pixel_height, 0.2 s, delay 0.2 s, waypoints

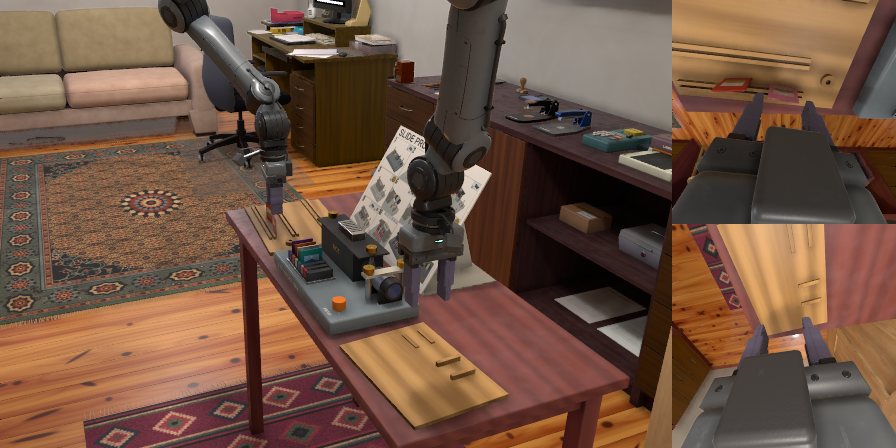R 157 546 996, 0 100 0, 92 0 39, 50. L -151 629 1613, 1 100 0, 24 -1 -97, 56. Base. Camera 718, 0 39 92, 100 -1 0

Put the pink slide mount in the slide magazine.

R427293172501499501500 L274206083500500500500 B500500500
